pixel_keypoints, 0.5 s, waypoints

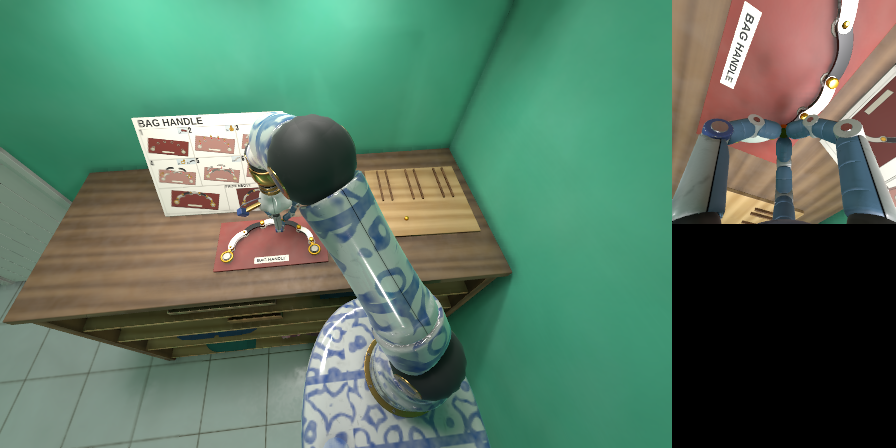R -158 -7 785, 1 57 82, -10 -82 56, 8, tips 0 -12 132, 10 6 132, -11 6 132. Base. Head -6 56. Camera 711, 0 -57 -82

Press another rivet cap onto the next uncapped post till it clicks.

R396461502409504505409496499t500505497i494495495m507497495
